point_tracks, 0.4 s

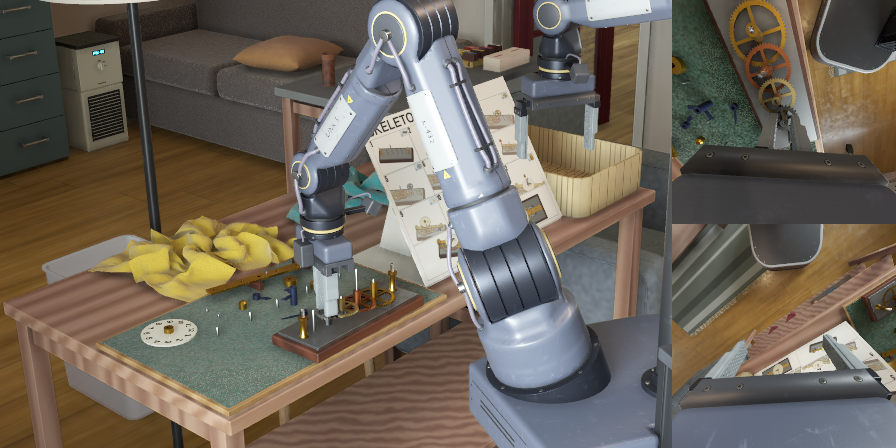R 362 -128 1846, 4 93 37, -96 14 -25, 110. L -14 125 1743, 4 93 37, 43 32 -84, 19. Base. Camera 1632, -4 -93 -37
0: (557.4, 74.2, 1.801)
1: (590.5, 140.6, 1.862)
2: (518.6, 150.2, 1.830)
10: (322.5, 232.0, 1.698)
11: (331.2, 308.2, 1.726)
12: (320.6, 298.6, 1.759)
base: (0.000, 0.000, 0.000)

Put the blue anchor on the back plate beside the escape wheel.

0: (557.5, 74.2, 1.801)
1: (590.6, 140.6, 1.862)
2: (518.7, 150.1, 1.830)
10: (319.6, 217.9, 1.697)
11: (328.6, 294.8, 1.723)
12: (318.1, 284.6, 1.760)
